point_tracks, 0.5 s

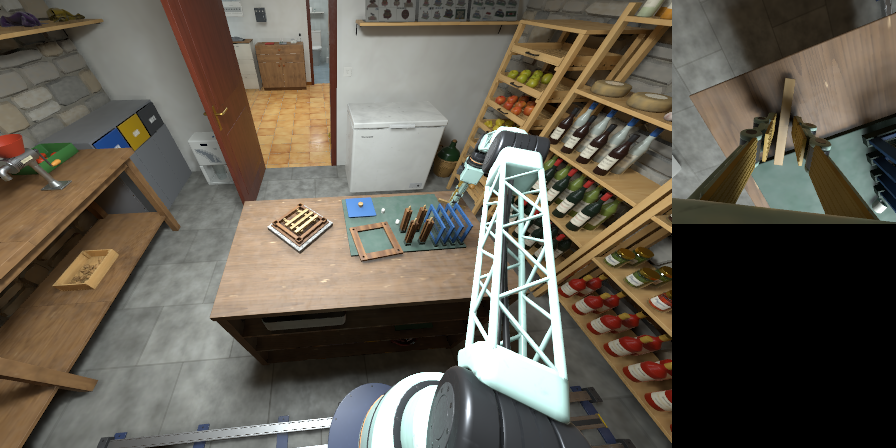R 662 -129 1264, -9 68 73, -41 64 -65, 30. Base. Head -5 47. Camera 1707, 0 -69 -73
0: (462.9, 182.9, 1.177)
1: (452.5, 197.7, 1.280)
2: (451.9, 202.7, 1.248)
base: (0.000, 0.000, 0.000)
head: (-0.080, 0.816)

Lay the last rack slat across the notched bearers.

0: (462.6, 183.0, 1.179)
1: (452.1, 199.2, 1.273)
2: (451.9, 201.3, 1.260)
head: (-0.082, 0.816)
